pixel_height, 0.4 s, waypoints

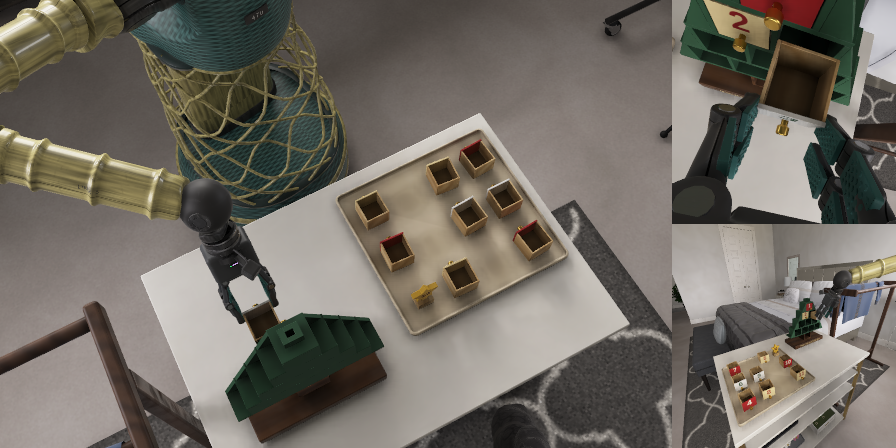R -227 1258 422, 20 90 -39, -89 0 -46, 53. Base. Camera 1491, -6 91 41, 100 6 0

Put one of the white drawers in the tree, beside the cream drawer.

R254303234500499500495 B500500500
